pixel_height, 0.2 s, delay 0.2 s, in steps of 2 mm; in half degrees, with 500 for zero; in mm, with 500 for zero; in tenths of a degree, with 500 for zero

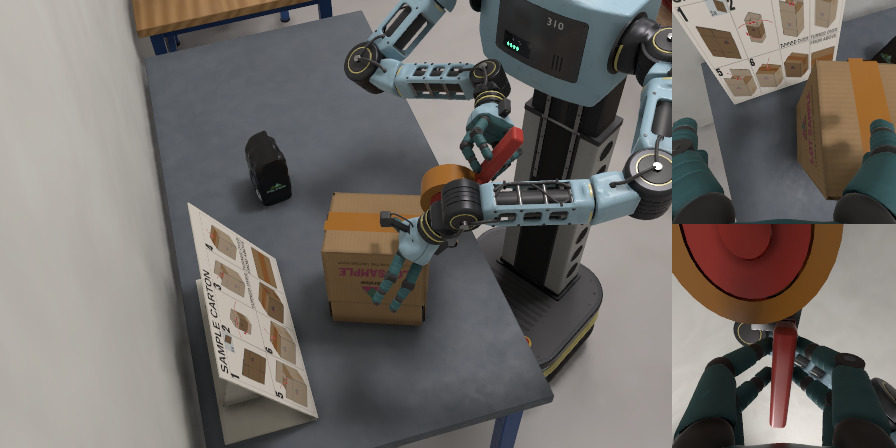R 202 974 921, -12 1 -99, 85 51 -10, 15, tips 19 -15 130, 19 16 130, -19 13 130, -19 -18 130. L 9 1125 821, -58 81 7, 11 -1 99, 112, tips 18 89 117, 19 -89 117, -19 -88 117, -19 91 116. Base. Camera 2192, -6 77 63, 100 7 0

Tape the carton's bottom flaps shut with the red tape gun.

R452133642509504483485t500518492i501460472m501466478r501539475 L384259543492511501500t500505496i500495496m500494495r500504497 B500500500
